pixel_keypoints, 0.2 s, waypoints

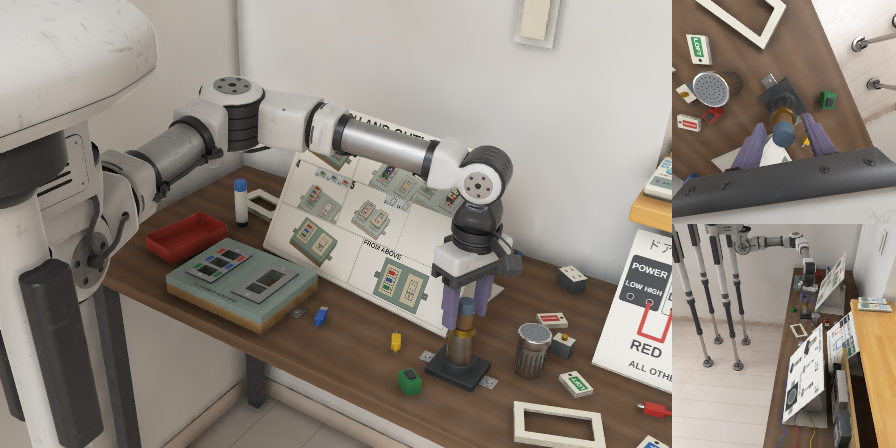R 189 130 1103, -3 87 49, -81 27 -53, 52. Base. Camera 1459, 2 -87 -49

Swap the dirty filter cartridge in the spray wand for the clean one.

R637526500635625491618637509 B500500500
